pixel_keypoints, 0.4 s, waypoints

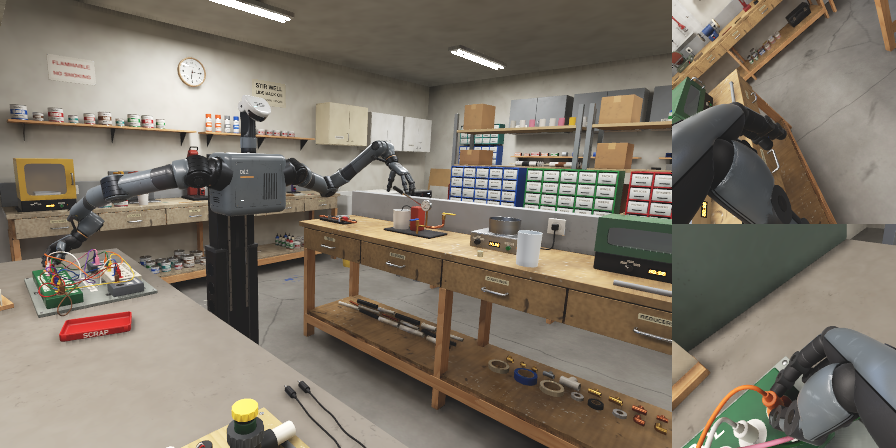R -1128 158 1518, 3 78 -63, -95 22 23, 0, tips 15 35 123, 25 58 125, 6 45 64, -14 43 56. L 296 -160 1832, -2 99 17, -68 -14 72, 96, tips 17 13 122, 29 -106 123, 6 -107 125, -18 -107 121. Base. Camera 503, 2 -99 -17

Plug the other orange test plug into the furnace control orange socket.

R228524500216561501214561499t503514496i499486495r500500500 L562410500 B500500500
